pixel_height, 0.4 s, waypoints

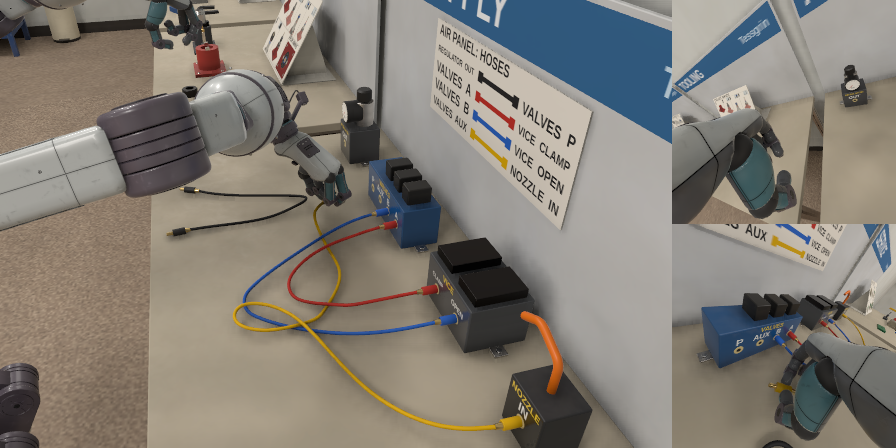R -23 642 1025, 13 98 12, 71 -1 -70, 0, tips 23 42 133, 29 69 135, 9 56 79. L -380 396 1334, 0 100 0, -66 0 -75, 13, tips 24 -35 133, 26 -82 135, 8 -54 93. Base. Camera 678, 0 56 83, 100 1 0

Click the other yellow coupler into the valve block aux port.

R320204039498550500499t503514494i501486492m500500500 L177046282500500500501t500500500i500500500m499500500 B500500500
